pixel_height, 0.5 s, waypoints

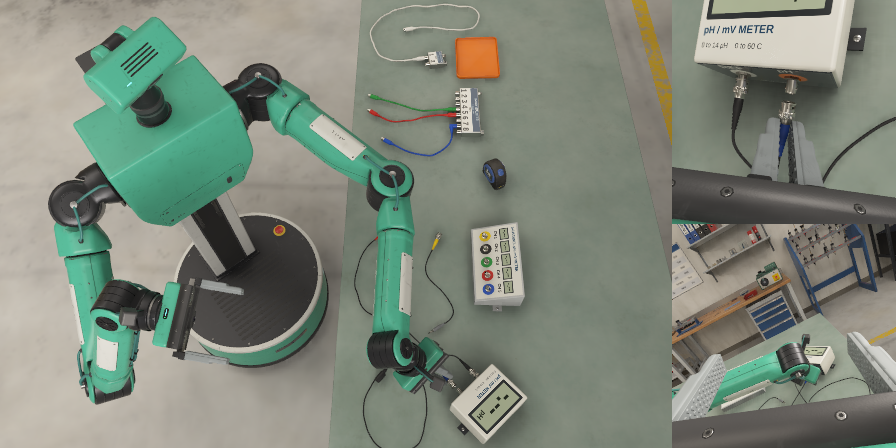R -280 910 331, 98 7 -19, -20 27 -94, 110. L 113 1266 323, 56 83 -6, -68 42 -59, 9. Camera 1310, -9 86 50, 99 10 0

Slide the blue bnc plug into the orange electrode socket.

R228324399500500500500 L444378042519490515491
